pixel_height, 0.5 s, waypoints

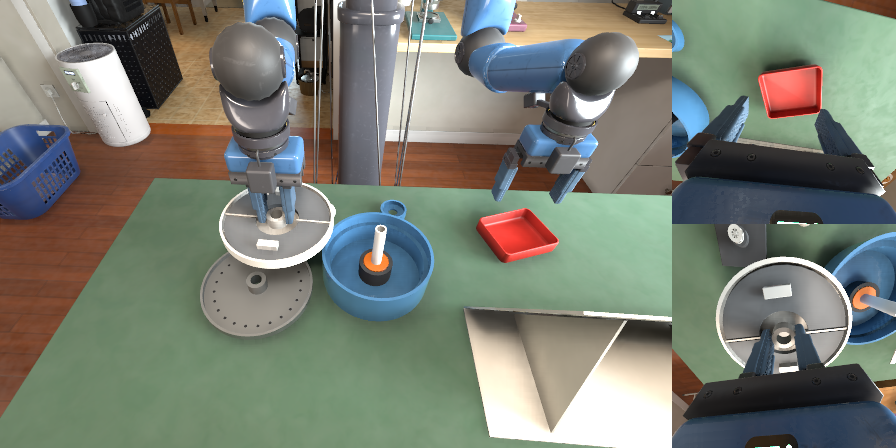R -90 369 368, 0 100 0, 100 0 -5, 31. L 346 402 452, 0 100 0, 100 0 -5, 94. Base. Camera 524, 0 73 68, 100 -1 0

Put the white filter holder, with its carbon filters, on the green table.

R195213080500500500469 L527192121 B500500500
